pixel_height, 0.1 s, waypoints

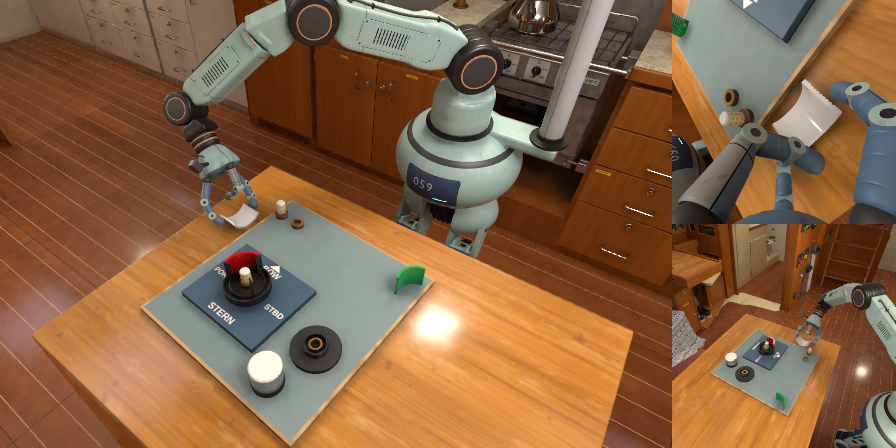R -213 670 777, 48 69 -54, -60 71 36, 80, tips 0 29 102, 50 29 147, -50 28 147. Base. Camera 713, 0 68 73, 100 0 0

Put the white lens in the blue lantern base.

R241206044500500500498t500499499i497499500m503499500 B500500500
